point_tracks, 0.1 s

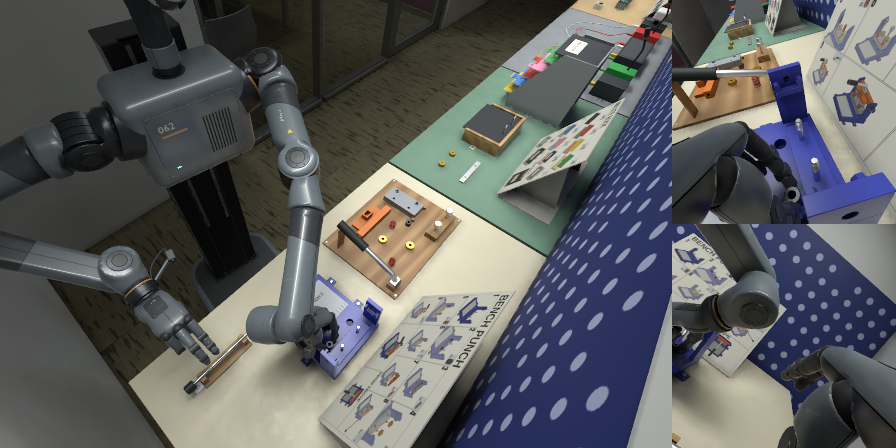R -294 249 715, 34 79 52, 66 19 -72, 96, tips 17 -13 122, 29 106 123, 6 107 125, -13 40 67. L -20 292 833, 22 78 59, -55 59 -59, 5, tips 18 -31 123, 25 -59 125, 6 -45 64, -14 -42 56. Base. Camera 874, 4 -59 -80
0: (163.2, 302.6, 0.654)
1: (187.6, 328.7, 0.757)
2: (207.7, 352.8, 0.674)
3: (0.017, -0.013, 0.122)
4: (0.029, 0.106, 0.123)
5: (0.006, 0.107, 0.125)
6: (-0.013, 0.040, 0.067)
10: (314.5, 310.4, 0.762)
11: (323.9, 344.7, 0.826)
12: (329.5, 336.8, 0.840)
13: (0.018, -0.031, 0.123)
14: (0.025, -0.059, 0.125)
15: (0.006, -0.045, 0.064)
16: (-0.014, -0.042, 0.056)
base: (0.000, 0.000, 0.000)

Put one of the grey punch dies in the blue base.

0: (163.2, 302.5, 0.654)
1: (187.6, 328.7, 0.757)
2: (207.7, 352.7, 0.674)
4: (0.029, 0.106, 0.124)
10: (315.0, 310.1, 0.764)
11: (324.8, 343.7, 0.829)
12: (329.4, 337.3, 0.840)
13: (0.020, -0.041, 0.121)
14: (0.024, -0.049, 0.121)
15: (0.006, -0.044, 0.064)
16: (-0.013, -0.042, 0.056)
